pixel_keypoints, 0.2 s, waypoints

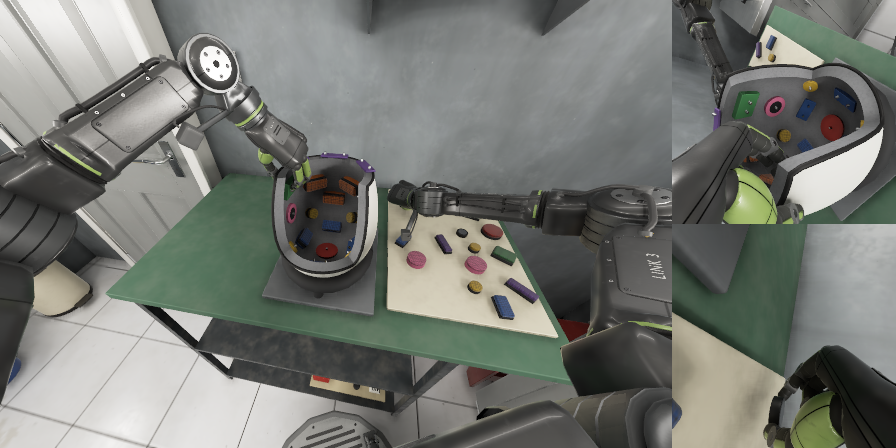R 229 -68 757, 44 11 89, -77 -47 44, 16, tips 15 24 124, 15 66 125, 6 45 63, -10 42 57, -22 42 52. L -104 -94 480, -12 39 91, -95 -32 2, 26, tips 13 -21 123, 22 -62 125, 7 -62 126, -10 -43 56, -22 -41 51. Base. Camera 507, 0 -73 -68

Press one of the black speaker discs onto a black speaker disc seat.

R559457500569470504563466495t501510498i502490497m500500500r499501499l500500500 L446375503445432502459439502t510445468i498525489m498523487r500501500l501501501 B500500500
